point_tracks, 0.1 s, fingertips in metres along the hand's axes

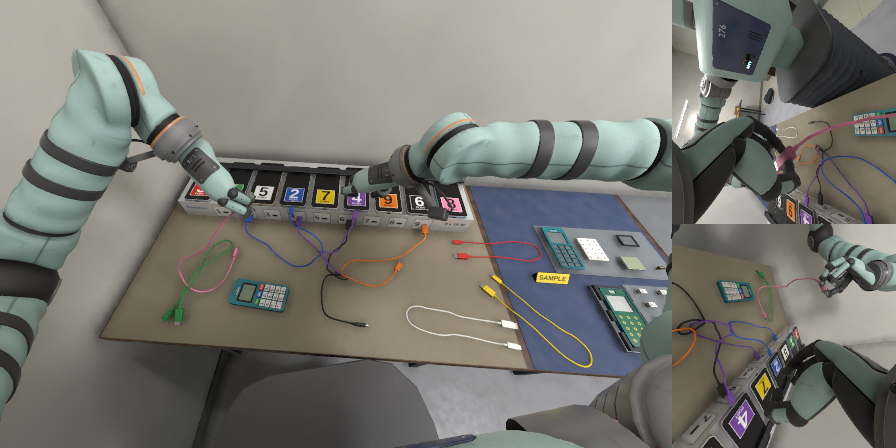R 57 -58 490, -1 18 98, -100 -4 -1, 13, tips 14 22 91, 15 57 92, 5 36 63. L -150 -33 404, 28 30 91, -67 -61 41, 5, tips 14 -27 90, 15 -52 91, 5 -38 53. Base. Head -9 46. Camera 1329, 2 -58 -82
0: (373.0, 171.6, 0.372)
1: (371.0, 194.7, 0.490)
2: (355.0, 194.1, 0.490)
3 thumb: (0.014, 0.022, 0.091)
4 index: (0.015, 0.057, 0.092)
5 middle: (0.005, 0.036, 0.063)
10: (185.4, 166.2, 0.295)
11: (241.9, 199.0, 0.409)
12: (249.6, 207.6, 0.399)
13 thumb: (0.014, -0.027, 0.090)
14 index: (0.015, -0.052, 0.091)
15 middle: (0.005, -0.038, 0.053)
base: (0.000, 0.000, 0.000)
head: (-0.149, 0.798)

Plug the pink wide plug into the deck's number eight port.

0: (373.0, 171.6, 0.372)
1: (370.9, 194.7, 0.490)
2: (355.1, 194.1, 0.489)
5 middle: (0.005, 0.036, 0.062)
10: (180.8, 161.7, 0.274)
11: (246.7, 194.3, 0.388)
12: (253.2, 201.5, 0.379)
13 thumb: (0.015, -0.034, 0.088)
14 index: (0.016, -0.046, 0.088)
